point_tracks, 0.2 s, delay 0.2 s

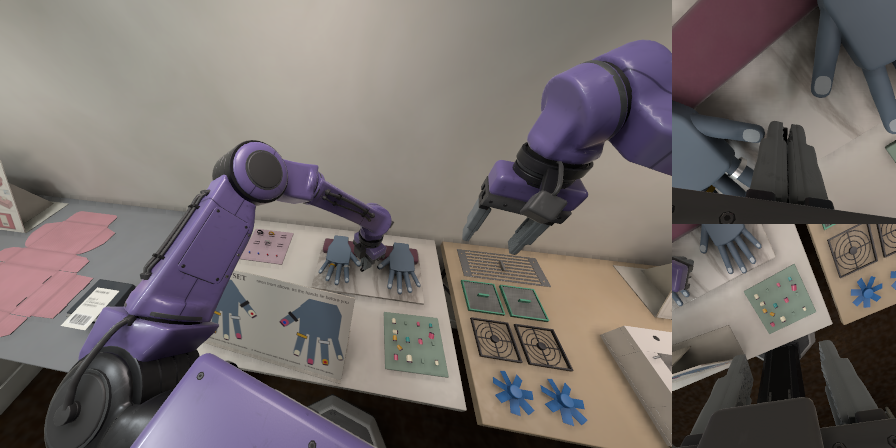R 259 22 373, 0 69 72, 92 29 -27, 60. L 99 131 739, 0 69 72, 55 61 -58, 5. Base. Camera 705, 0 -69 -73
0: (537.9, 175.2, 0.286)
1: (464.6, 229.0, 0.383)
2: (517.9, 243.8, 0.362)
10: (369.0, 239.7, 0.652)
11: (367.5, 265.6, 0.731)
12: (362.7, 260.1, 0.746)
base: (0.000, 0.000, 0.000)

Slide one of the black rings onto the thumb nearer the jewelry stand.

0: (537.9, 175.2, 0.286)
1: (464.6, 229.0, 0.384)
2: (517.9, 243.7, 0.362)
10: (364.1, 236.1, 0.668)
11: (362.8, 261.3, 0.749)
12: (359.0, 257.1, 0.760)
